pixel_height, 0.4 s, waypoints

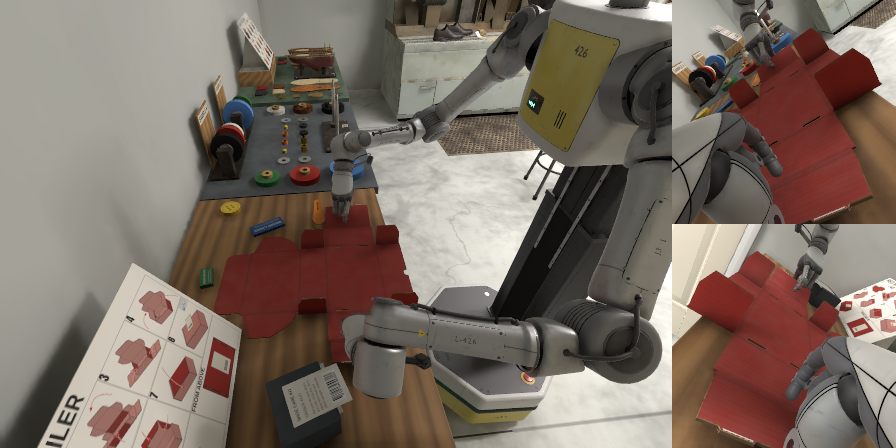R 16 690 836, -2 99 -13, -12 -13 -98, 27, tips 15 20 122, 17 81 123, 7 47 80, -11 43 72. L 41 690 372, -3 99 13, 22 13 -97, 27, tips 15 -21 122, 17 -81 124, 7 -47 80, -11 -44 71. Base. Camera 715, -2 65 76, 100 2 0

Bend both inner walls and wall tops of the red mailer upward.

R346217057503500499499t500501500i500499500m500500500r500500500 L359321057497500500499t500499500m500500500r500500500 B500500500
